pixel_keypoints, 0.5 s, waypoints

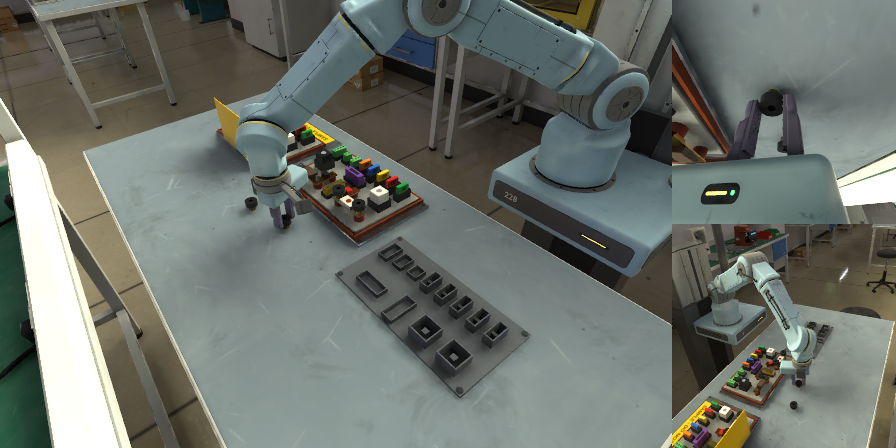R -111 -7 800, 5 76 65, -57 56 -60, 26. Base. Camera 533, -6 -76 -65

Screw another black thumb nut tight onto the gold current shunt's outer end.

R433391480446466474440474491 B500500500
